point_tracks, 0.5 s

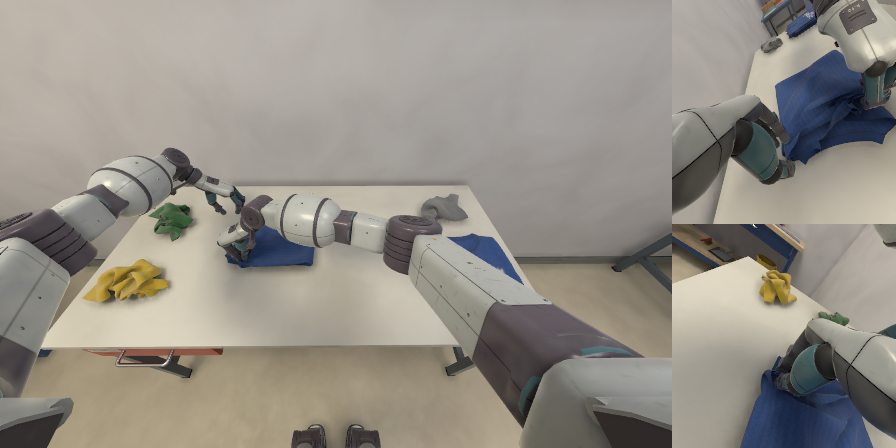R -354 117 832, -3 67 74, -100 -9 4, 0, tips 22 46 154, 30 66 156, 6 65 155. L -437 -57 925, 0 67 75, -98 16 -14, 34, tips 22 -31 153, 30 -85 154, 6 -86 154. Base. Head 0 48. Camera 1543, 0 -67 -74
0: (229.5, 234.0, 0.744)
1: (242.4, 254.8, 0.832)
2: (237.1, 254.3, 0.833)
3: (0.022, 0.046, 0.154)
4: (0.030, 0.066, 0.156)
5: (0.006, 0.065, 0.155)
10: (217.9, 186.2, 0.835)
11: (222.3, 210.1, 0.921)
12: (236.0, 208.2, 0.928)
13: (0.022, -0.031, 0.153)
14: (0.030, -0.085, 0.154)
15: (0.006, -0.086, 0.154)
base: (0.000, 0.000, 0.000)
head: (0.000, 0.839)

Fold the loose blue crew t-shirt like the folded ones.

0: (213.6, 233.4, 0.750)
1: (235.2, 254.1, 0.832)
2: (230.6, 254.2, 0.837)
3: (0.027, 0.087, 0.135)
4: (0.028, 0.037, 0.143)
5: (0.007, 0.053, 0.148)
10: (217.9, 186.4, 0.836)
11: (222.3, 210.3, 0.921)
12: (235.9, 208.3, 0.929)
